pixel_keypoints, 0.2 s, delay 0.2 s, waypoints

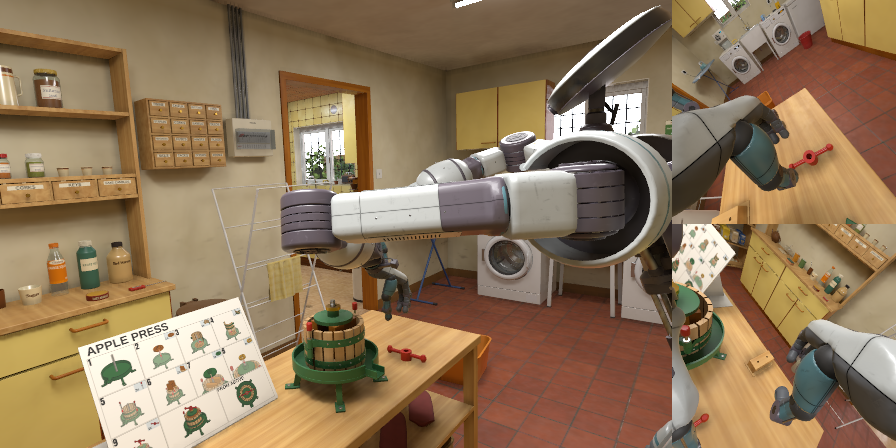R 111 152 1465, 4 99 13, -98 2 20, 31, tips 24 23 135, 24 93 136, 9 55 93. L 187 273 1325, 5 99 13, -64 14 -75, 58, tips 21 -19 153, 34 -97 155, 9 -98 154. Camera 628, -5 -99 -14

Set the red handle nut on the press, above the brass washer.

R530513500540564500523564501t500501499i500500500m500500500 L565606516559667515573653519t500500500i500501500m500500500
